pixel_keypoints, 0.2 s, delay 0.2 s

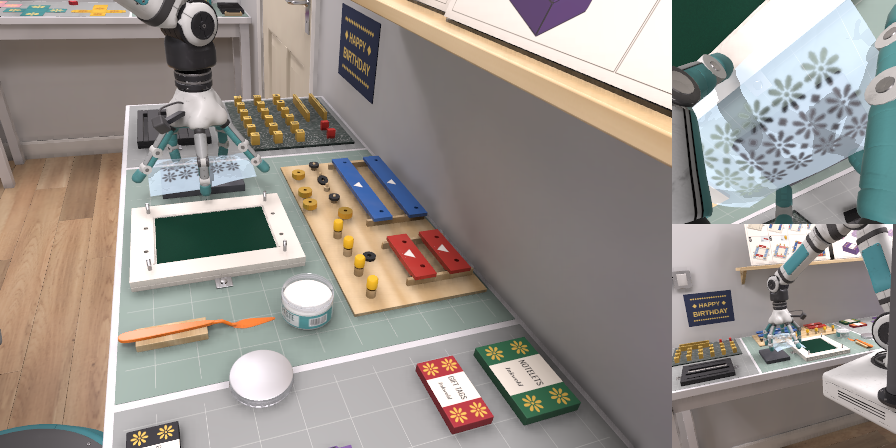R -243 -102 887, -7 84 55, -30 -54 79, 131, tips 0 -75 147, 107 -35 135, 43 59 147, -43 59 146, -108 -35 134. Base. Camera 462, 6 -84 -55

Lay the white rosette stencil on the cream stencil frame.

R365346420375480423367418428t500501500i504499496m499499500r501499500l498499498 B500500500
